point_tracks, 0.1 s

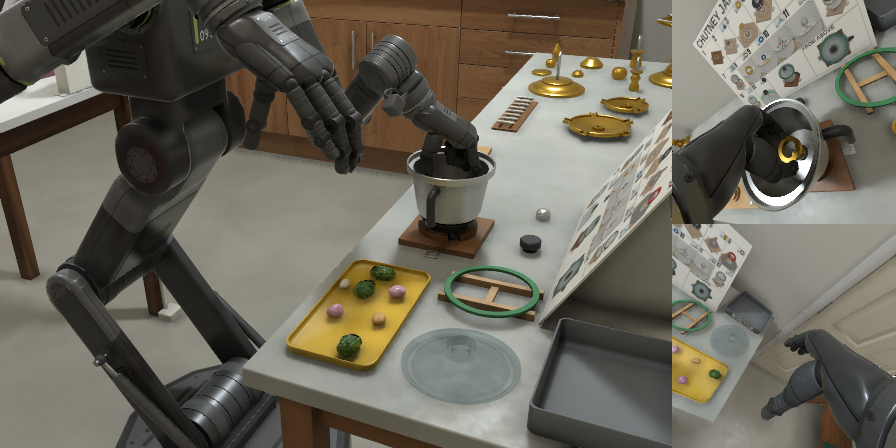R -36 -79 738, 3 89 46, 90 18 -40, 96, tips 15 -12 123, 21 106 124, 4 106 125, -13 107 122, -28 104 102. L 190 -68 1189, 5 86 51, -98 -4 17, 25, tips 15 -18 124, 15 -71 125, 6 -45 63, -10 -42 56, -22 -42 51. Base. Camera 584, -3 -89 -46
0: (293.6, 26.7, 0.684)
1: (251.3, 138.0, 0.762)
2: (351.1, 153.4, 0.715)
3: (0.015, -0.012, 0.123)
4: (0.021, 0.106, 0.124)
5: (0.004, 0.106, 0.125)
6: (-0.013, 0.107, 0.122)
7: (-0.028, 0.104, 0.102)
10: (452.9, 114.1, 1.127)
11: (436.6, 181.6, 1.193)
12: (464.2, 182.5, 1.185)
13: (0.015, -0.018, 0.124)
14: (0.015, -0.071, 0.125)
15: (0.006, -0.045, 0.063)
16: (-0.010, -0.042, 0.056)
17: (-0.022, -0.042, 0.051)
base: (0.000, 0.000, 0.000)

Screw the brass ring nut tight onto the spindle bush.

0: (293.7, 26.8, 0.684)
1: (251.5, 138.1, 0.761)
2: (351.3, 153.5, 0.715)
10: (452.2, 123.5, 1.135)
11: (440.8, 190.3, 1.199)
12: (458.8, 190.9, 1.194)
13: (0.015, -0.027, 0.123)
14: (0.016, -0.063, 0.124)
16: (-0.011, -0.042, 0.057)
17: (-0.021, -0.042, 0.051)
